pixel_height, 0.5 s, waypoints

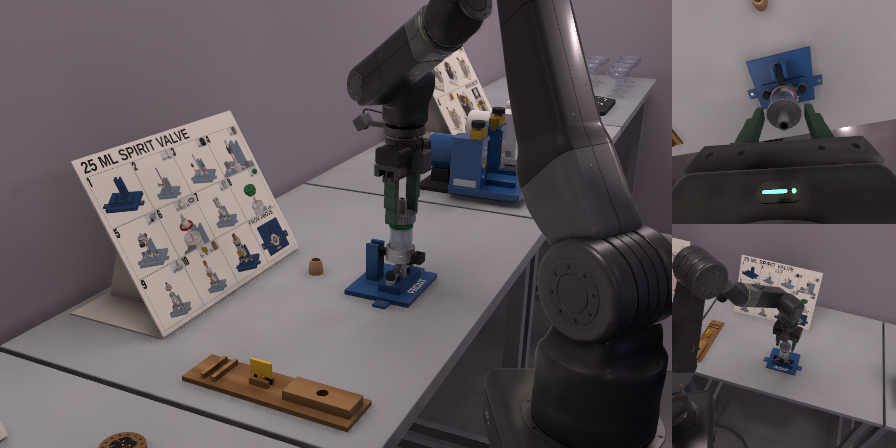R 112 436 1258, 0 100 0, 56 0 83, 58. Base. Camera 578, 0 34 94, 100 0 0

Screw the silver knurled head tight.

R401211142501374500500 B500500500
